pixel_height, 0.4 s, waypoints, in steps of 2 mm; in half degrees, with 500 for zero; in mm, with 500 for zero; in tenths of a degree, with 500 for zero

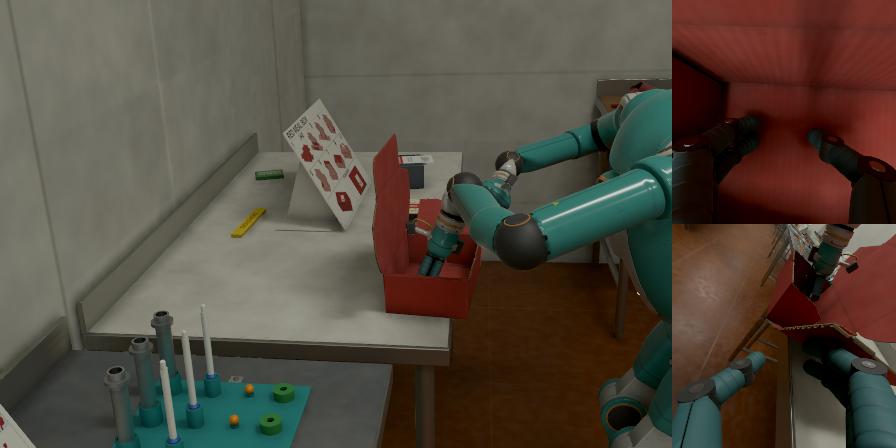R 315 689 1782, -44 39 -81, -76 -63 12, 38, tips 0 -28 145, 12 26 147, -12 27 147. L 147 726 1527, -38 92 3, 24 7 97, 48, tips 0 33 145, 12 -33 146, -12 -33 147. Base. Camera 1548, -2 35 94, 100 5 0

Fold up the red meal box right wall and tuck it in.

R469214449547481505502t500500500i500503500m500500500 L420292405498499500511t500509502i500500500m500496501 B500500500
